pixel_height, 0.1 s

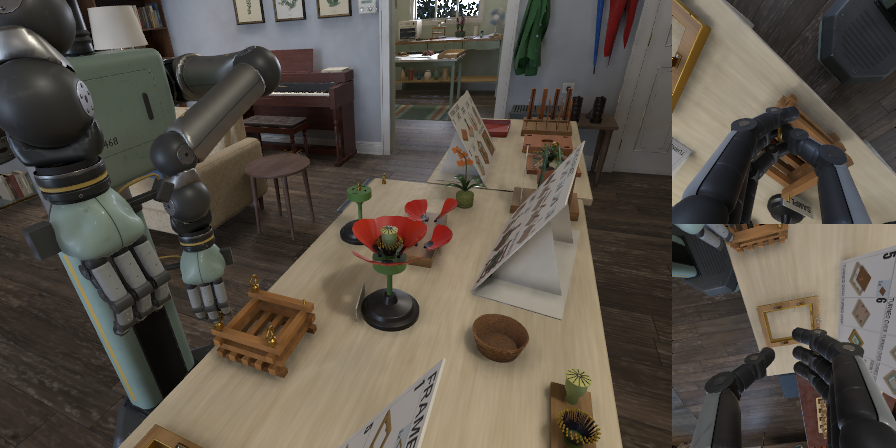R -268 285 359, 0 100 0, 86 0 -52, 20, tips 0 -20 145, 23 18 147, 0 18 146, -23 18 147. L -271 496 584, 3 99 -12, -22 12 97, 0, tips 0 2 143, 23 7 143, 0 -6 148, -23 5 144. Base. Camera 607, -3 48 88, 100 7 0

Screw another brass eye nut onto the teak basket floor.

R126305321500500500501t500501500i500500500m500500500r500500500 L216313110509553500501t500491495i500499500m500511496r500500500 B500500500
